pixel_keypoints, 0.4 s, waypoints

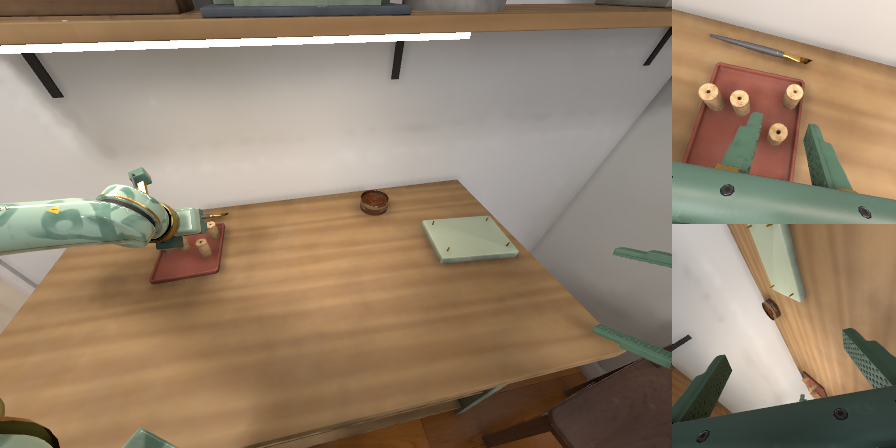R 399 99 357, -42 -19 89, -3 98 20, 110. L -322 9 558, -14 9 99, 98 -14 15, 42. Base. Head 19 43. Camera 497, 0 -73 -68

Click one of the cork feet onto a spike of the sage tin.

R901682500 L346533633381530606355536607 B500500500
